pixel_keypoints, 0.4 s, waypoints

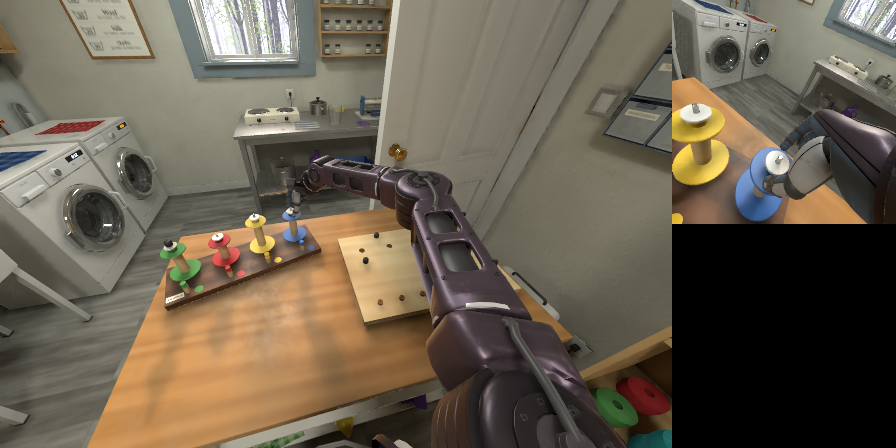R -140 -46 703, -32 81 49, -46 -59 67, 24, tips 12 13 104, 12 63 106, 6 37 55, -8 34 49, -18 34 45. Base. Head -32 39. Camera 549, 0 -77 -64

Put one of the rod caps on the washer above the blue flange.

R469419504462478496456466505t500500501i500503500m500499507r500499505l500499505 B500500500 E500500
